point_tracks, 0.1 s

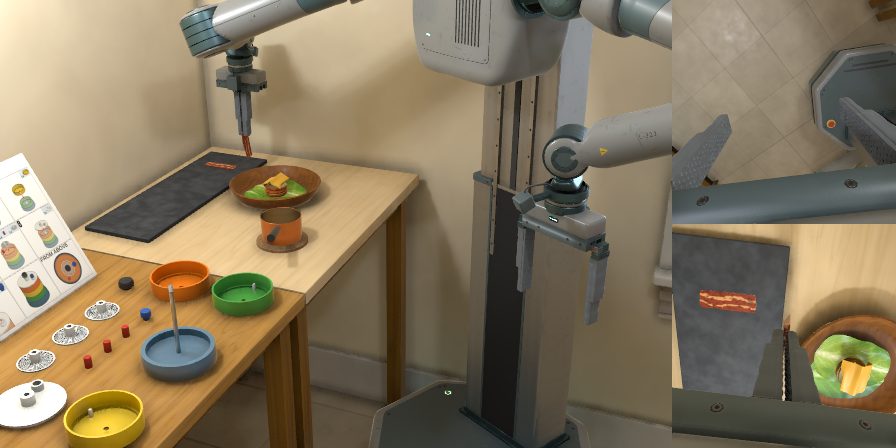R -244 -251 2316, 2 90 43, 89 18 -43, 4. L 363 124 1425, 3 91 42, -60 -32 74, 128. Base. Camera 877, -3 -91 -42
0: (240.8, 85.7, 2.264)
1: (240.2, 128.7, 2.321)
2: (247.7, 129.8, 2.310)
10: (561.3, 232.3, 1.374)
11: (521.6, 281.2, 1.479)
12: (592.0, 316.0, 1.370)
base: (0.000, 0.000, 0.000)

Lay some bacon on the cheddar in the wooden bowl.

0: (249.1, 92.7, 2.202)
1: (248.0, 136.8, 2.258)
2: (256.5, 138.1, 2.246)
10: (561.5, 232.3, 1.374)
11: (521.7, 281.3, 1.479)
12: (592.1, 316.0, 1.370)
